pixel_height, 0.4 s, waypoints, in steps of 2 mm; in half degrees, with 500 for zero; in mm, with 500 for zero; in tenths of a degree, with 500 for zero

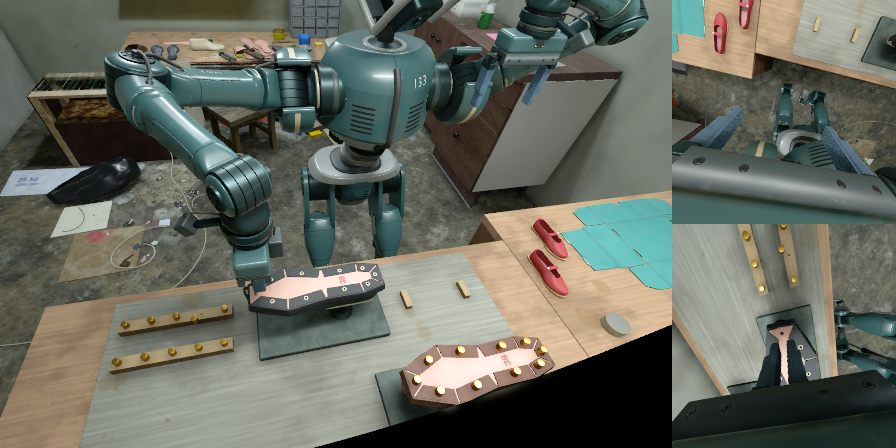R -98 470 296, 0 100 0, -21 0 98, 10. L 357 280 624, 0 100 0, -98 0 -22, 110. Base. Camera 1541, 5 73 68, 100 -7 0

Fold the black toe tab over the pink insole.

R234289528500500500490 L502098630 B500500500
